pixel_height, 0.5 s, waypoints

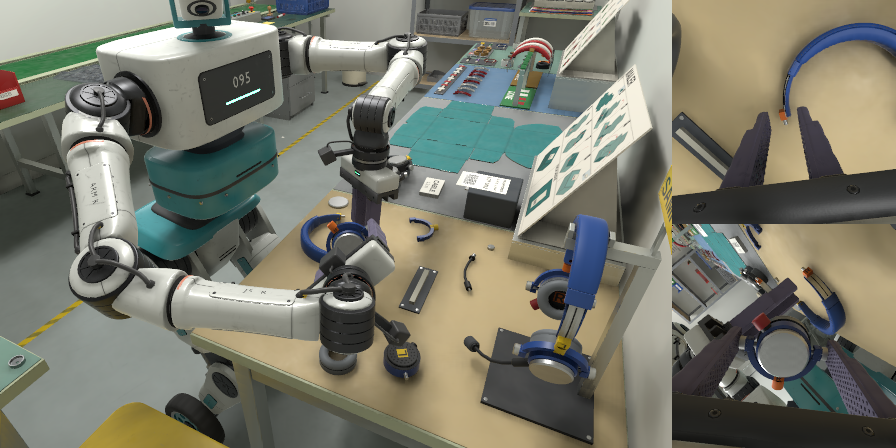R 19 456 603, 4 31 95, -75 64 -18, 95. L 50 530 727, -4 100 -4, -50 1 86, 32. Base. Camera 592, -1 56 83, 100 1 0

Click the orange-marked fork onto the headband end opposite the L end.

R351254126497495487460 L362239060499500500500 B500500500
